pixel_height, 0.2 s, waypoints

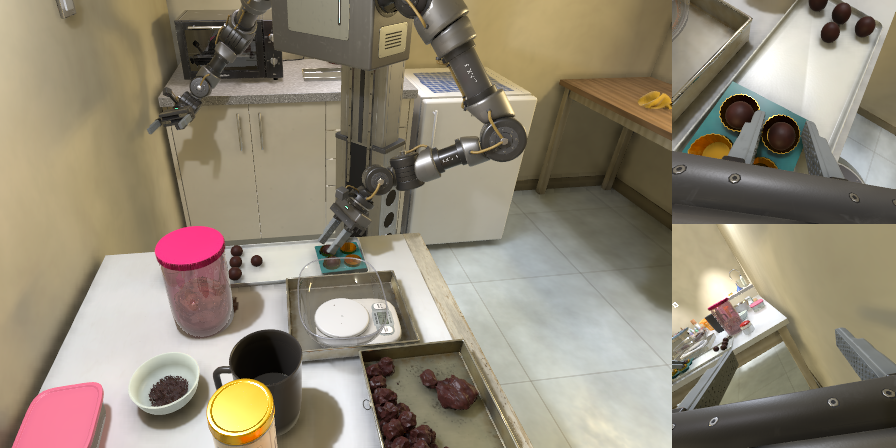R -577 556 1459, -12 7 -99, -96 23 14, 110. L -14 667 934, -59 74 -31, -46 0 89, 43. Base. Camera 711, 1 54 84, 100 -1 0

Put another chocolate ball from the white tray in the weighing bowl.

R165127155 L321244045499499501500 B500500500
